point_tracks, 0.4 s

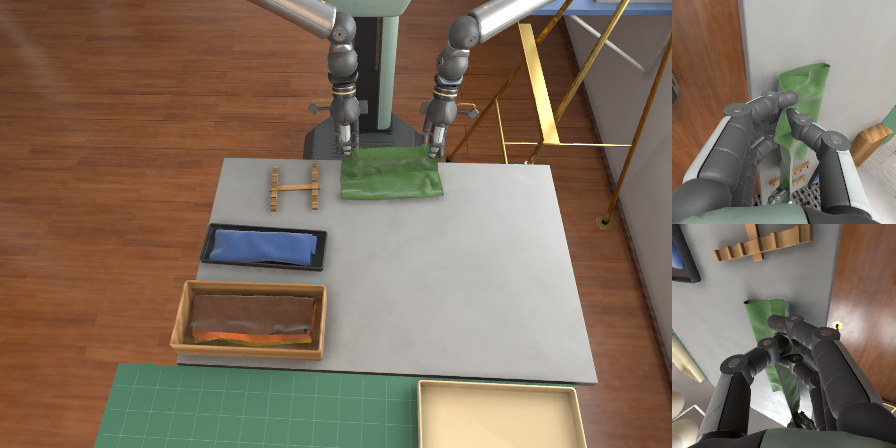R 30 -199 1333, 6 86 51, 6 -51 86, 0, tips 0 -4 144, 23 -7 143, 0 10 150, -23 -7 143. L 259 -195 1337, -11 86 50, -6 50 -87, 0, tips 0 7 145, 23 4 143, 0 -8 149, -23 5 143. Base. Camera 1870, -4 -54 -84
0: (343.8, 105.2, 1.272)
1: (346.1, 150.5, 1.324)
2: (346.5, 147.6, 1.341)
3: (0.000, -0.004, 0.144)
4: (0.023, -0.007, 0.143)
5: (0.000, 0.010, 0.150)
6: (-0.023, -0.007, 0.143)
10: (441.0, 107.0, 1.277)
11: (431.7, 151.9, 1.328)
12: (430.9, 149.2, 1.345)
13: (0.000, 0.007, 0.145)
14: (0.023, 0.004, 0.143)
15: (0.000, -0.008, 0.149)
16: (-0.023, 0.005, 0.143)
base: (0.000, 0.000, 0.000)

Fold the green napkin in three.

0: (342.3, 111.8, 1.245)
1: (345.5, 155.9, 1.308)
2: (345.8, 152.2, 1.324)
3: (0.000, 0.011, 0.136)
4: (0.023, -0.007, 0.142)
5: (0.000, -0.008, 0.142)
6: (-0.023, -0.008, 0.143)
10: (444.3, 112.8, 1.254)
11: (432.8, 156.1, 1.317)
12: (432.1, 152.5, 1.333)
13: (0.000, -0.009, 0.136)
14: (0.023, 0.005, 0.142)
15: (0.000, 0.009, 0.142)
16: (-0.023, 0.006, 0.143)
base: (0.000, 0.000, 0.001)
